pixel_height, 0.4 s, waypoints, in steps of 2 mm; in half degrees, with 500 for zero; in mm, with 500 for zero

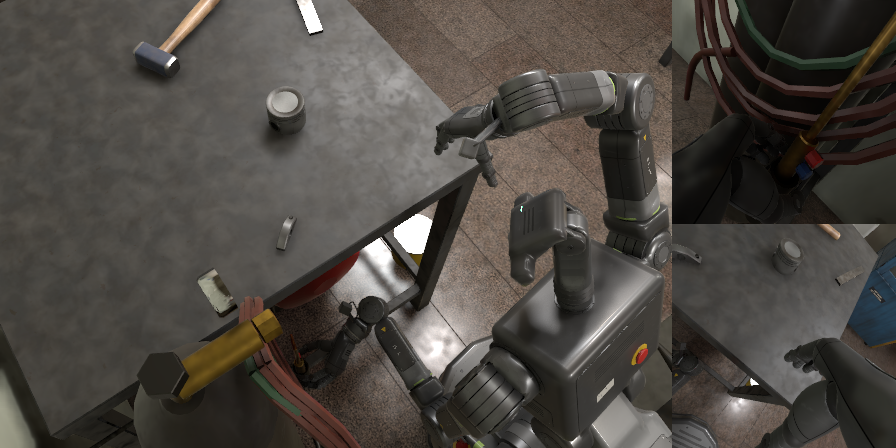R 213 917 560, 16 97 -18, -64 24 73, 96, tips 15 -12 123, 21 106 124, 4 106 125, -13 107 122, -28 104 102. L -99 1527 358, -88 46 -5, -4 2 100, 48, tips 15 -17 124, 21 -76 125, 4 -85 125, -12 -81 122, -27 -85 110. Camera 2019, -1 90 44, 100 1 0

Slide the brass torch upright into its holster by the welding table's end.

R465163551 L307363247500500500497t500500500i500500501m500507500r500504500l499504499
